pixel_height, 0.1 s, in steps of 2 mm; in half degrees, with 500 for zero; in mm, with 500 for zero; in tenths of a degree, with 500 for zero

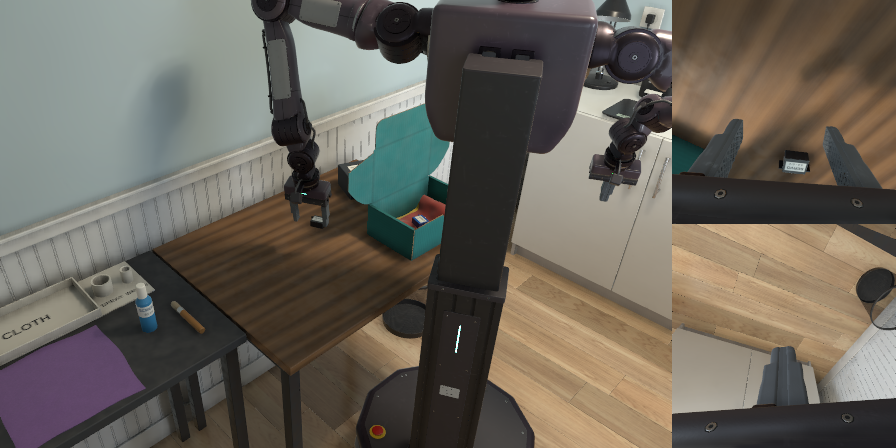R 707 788 1328, 9 96 28, -95 0 31, 0. L -63 850 1309, 6 98 17, -95 1 32, 72. Base. Camera 1720, 0 55 83, 100 0 0

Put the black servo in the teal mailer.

R604195466500500500501 L310208434507502498500
